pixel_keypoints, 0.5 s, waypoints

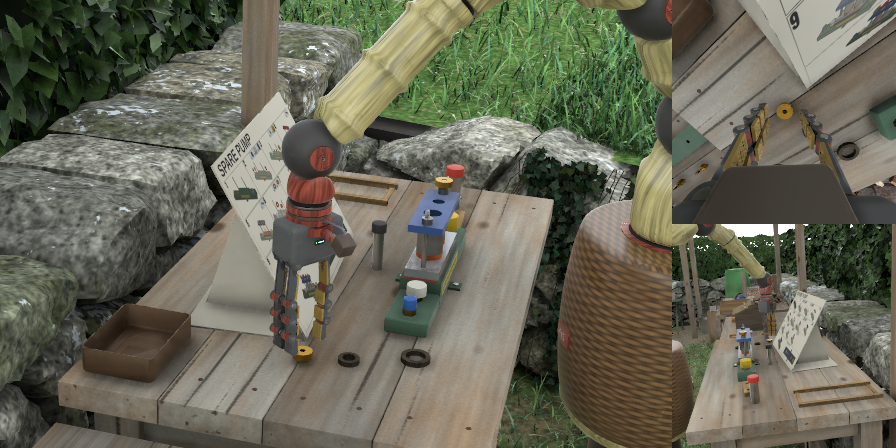R -48 155 1622, -5 92 38, 75 -21 63, 50. Base. Camera 804, 5 -93 -38

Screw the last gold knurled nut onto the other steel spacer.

R470569506 B500500500
